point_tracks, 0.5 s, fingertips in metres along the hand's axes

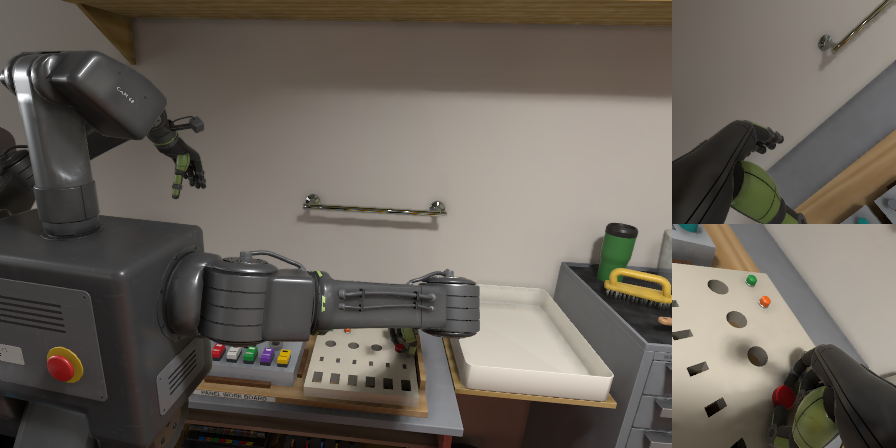R 168 328 1074, -3 95 31, -40 -30 87, 11, tips 17 28 106, 17 65 108, 7 44 66, -10 40 59, -21 40 54. L -372 -89 1051, -3 95 31, -22 30 -93, 96, tips 15 12 123, 21 -106 124, 4 -106 125, -13 -107 122, -28 -104 102. Base. Camera 681, 3 -95 -31
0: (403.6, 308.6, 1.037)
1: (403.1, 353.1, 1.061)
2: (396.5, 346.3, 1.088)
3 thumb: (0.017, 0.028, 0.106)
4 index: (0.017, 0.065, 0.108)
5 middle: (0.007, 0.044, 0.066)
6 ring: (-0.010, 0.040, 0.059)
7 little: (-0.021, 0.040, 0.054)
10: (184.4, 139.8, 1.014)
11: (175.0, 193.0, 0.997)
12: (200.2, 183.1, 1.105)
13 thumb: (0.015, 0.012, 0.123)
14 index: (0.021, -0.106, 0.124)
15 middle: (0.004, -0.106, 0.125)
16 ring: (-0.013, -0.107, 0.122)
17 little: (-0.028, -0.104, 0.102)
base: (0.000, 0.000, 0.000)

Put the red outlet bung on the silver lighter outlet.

0: (401.2, 297.6, 1.027)
1: (399.9, 341.5, 1.055)
2: (395.6, 337.4, 1.073)
3 thumb: (0.018, 0.034, 0.104)
4 index: (0.018, 0.057, 0.105)
5 middle: (0.007, 0.045, 0.062)
6 ring: (-0.011, 0.042, 0.056)
7 little: (-0.021, 0.041, 0.051)
10: (184.3, 139.8, 1.014)
11: (175.0, 193.0, 0.997)
12: (200.2, 183.1, 1.105)
